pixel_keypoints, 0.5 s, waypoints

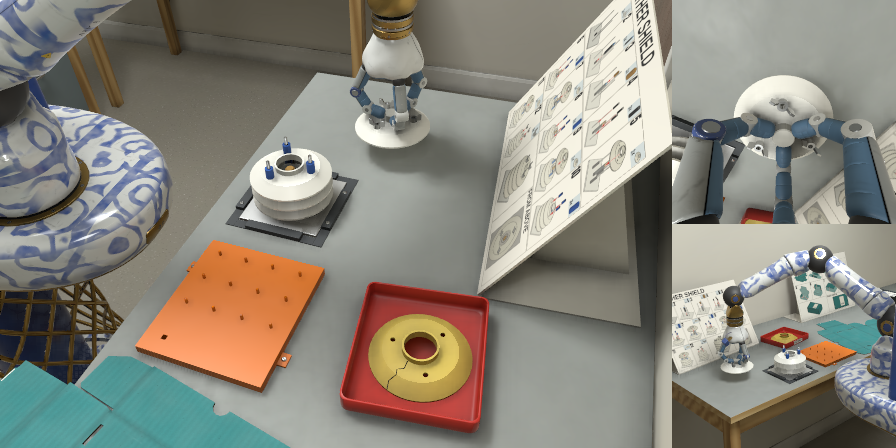R 90 -167 974, 6 72 69, 93 20 -30, 21, tips 0 -19 132, 16 9 132, -16 9 132. Base. Camera 614, -6 -72 -69

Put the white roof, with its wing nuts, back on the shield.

R542197448536307451552311454t500501499i497499498m503499498 B500500500
